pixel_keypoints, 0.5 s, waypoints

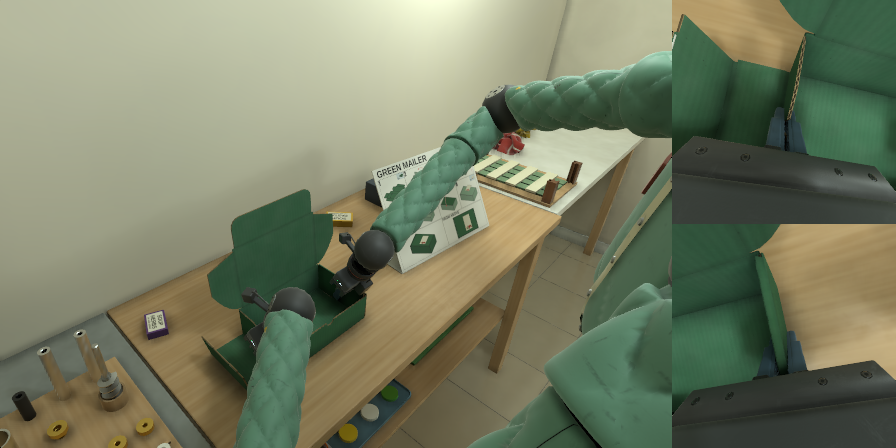R 12 177 1117, -35 57 74, 71 -35 61, 10. L -166 267 976, -40 50 77, 71 -36 61, 2. Base. Camera 770, 2 -85 -53

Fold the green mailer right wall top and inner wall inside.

R522579513502615515507609511 L441654502428677500422681505 B500500500
